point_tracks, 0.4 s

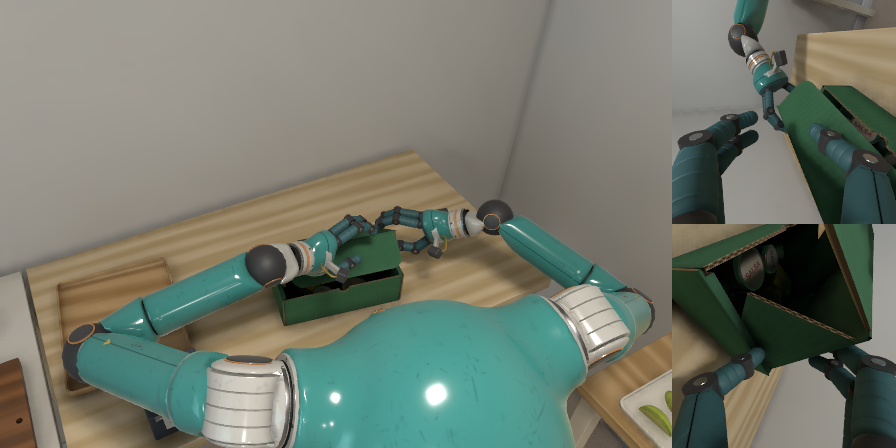R 113 25 1328, -87 16 46, -45 -64 -63, 52, tips 0 -30 144, 12 43 146, -12 35 146. L 48 40 1188, 72 -13 69, -29 84 46, 55, tips 0 36 146, 12 -36 147, -12 -36 146. Base. Camera 1028, 3 -74 -67
0: (439.4, 225.7, 1.273)
1: (393.3, 244.8, 1.351)
2: (380.2, 224.1, 1.306)
3: (0.000, -0.030, 0.144)
4: (0.012, 0.043, 0.146)
5: (-0.012, 0.035, 0.146)
10: (314.2, 253.8, 1.105)
11: (353.9, 259.3, 1.205)
12: (365.9, 227.4, 1.170)
13: (0.000, 0.036, 0.146)
14: (0.012, -0.036, 0.147)
15: (-0.012, -0.036, 0.146)
base: (0.000, 0.000, 0.000)

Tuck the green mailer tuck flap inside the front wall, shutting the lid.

0: (438.9, 226.9, 1.276)
1: (393.5, 247.0, 1.355)
2: (379.5, 224.9, 1.307)
3: (0.000, -0.037, 0.146)
4: (0.012, 0.037, 0.146)
5: (-0.012, 0.036, 0.146)
10: (311.8, 257.0, 1.131)
11: (350.6, 262.8, 1.232)
12: (362.8, 230.3, 1.195)
13: (0.000, 0.039, 0.146)
14: (0.012, -0.037, 0.147)
base: (0.000, 0.000, -0.001)
